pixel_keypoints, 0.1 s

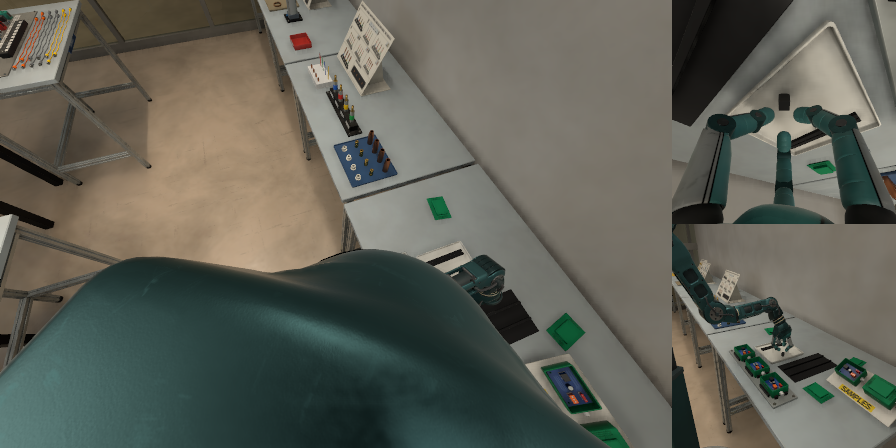R 455 214 789, 11 17 98, -61 -77 20, 28, tips 0 -22 152, 19 11 153, -19 11 152. Base. Camera 859, 0 -43 -90

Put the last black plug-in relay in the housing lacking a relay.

R643596517629596516621584513t500500500i500500500m500500500 B500500500
